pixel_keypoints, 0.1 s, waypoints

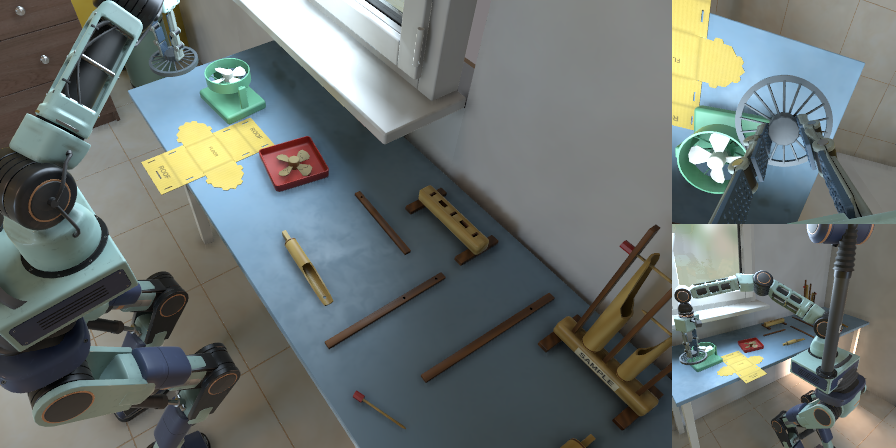R -431 -455 1331, 1 62 78, -90 -33 27, 35. Base. Camera 1632, 0 -63 -78

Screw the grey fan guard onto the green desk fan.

R339163486357233487343228486 B500501500
